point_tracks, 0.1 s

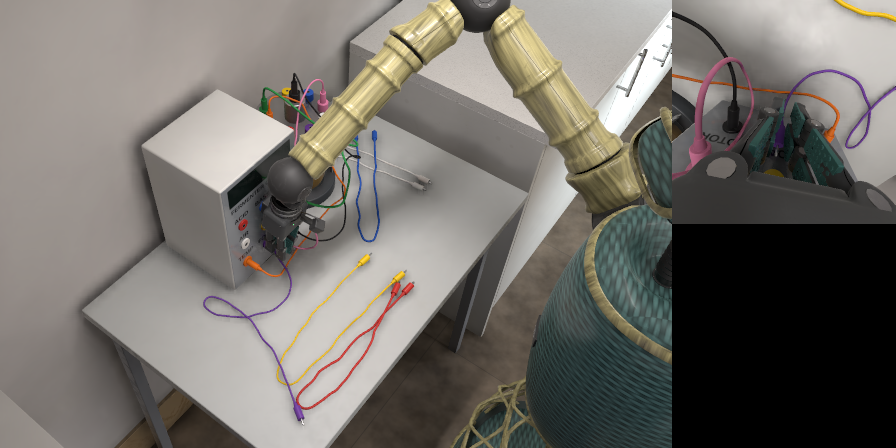R -121 47 1534, -15 56 81, -60 61 -53, 12. Base. Camera 1283, 2 -65 -76
0: (283.8, 213.0, 1.436)
1: (283.3, 240.2, 1.542)
2: (273.8, 249.6, 1.525)
base: (0.000, 0.000, 0.000)

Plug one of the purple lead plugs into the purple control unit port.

0: (284.3, 213.0, 1.435)
1: (283.3, 242.9, 1.537)
2: (277.3, 248.8, 1.526)
